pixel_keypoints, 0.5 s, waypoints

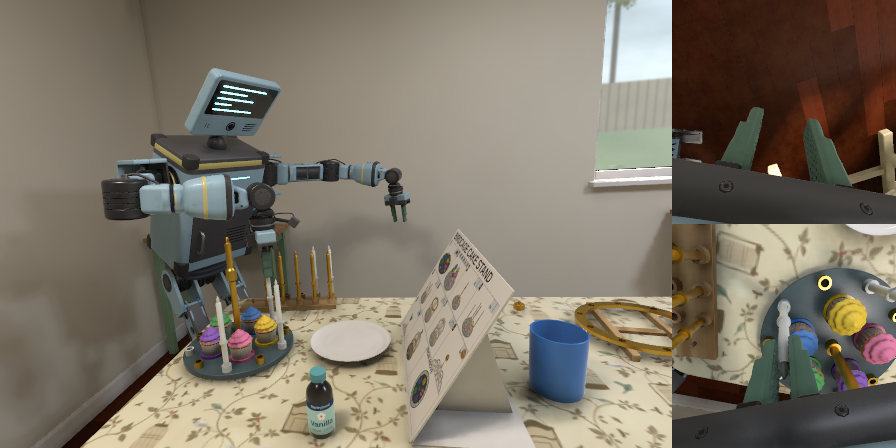R -187 131 970, 6 98 19, 33 16 -93, 10. L 303 -23 1689, 18 96 21, 77 -1 -64, 40. Base. Camera 470, -6 -98 -19

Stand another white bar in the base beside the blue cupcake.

R427512502431573497432577507 B500500500
